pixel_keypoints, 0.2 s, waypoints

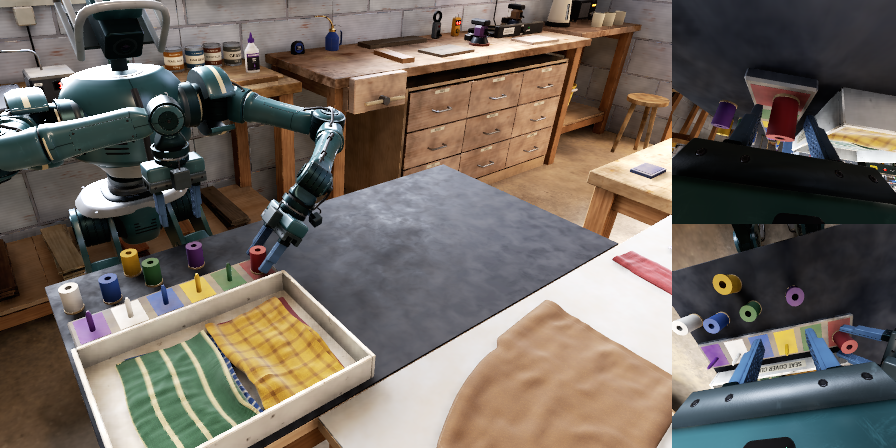R -316 -18 1012, -3 86 50, 80 -28 52, 58. L -165 75 1069, -58 81 10, 50 45 -74, 58. Base. Camera 651, 2 -87 -50

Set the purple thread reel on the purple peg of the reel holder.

R337403500326492500363477500 L468452498445533498430507498 B500500500
